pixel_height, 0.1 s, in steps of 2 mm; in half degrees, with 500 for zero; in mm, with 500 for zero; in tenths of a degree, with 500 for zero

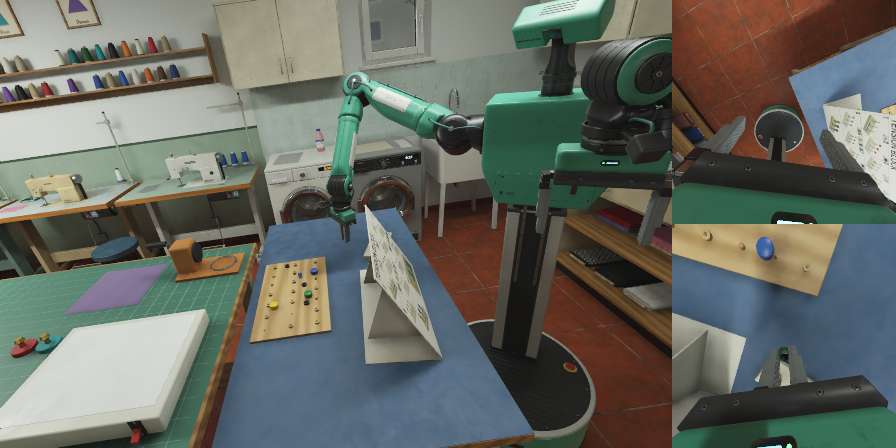R -37 586 1076, -1 100 0, -50 0 87, 14. L 341 258 417, 0 100 0, -86 0 50, 110. Base. Camera 1511, -5 44 90, 99 12 0

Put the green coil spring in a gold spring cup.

R358229466500500499486 L589228627500500500500 B500500500
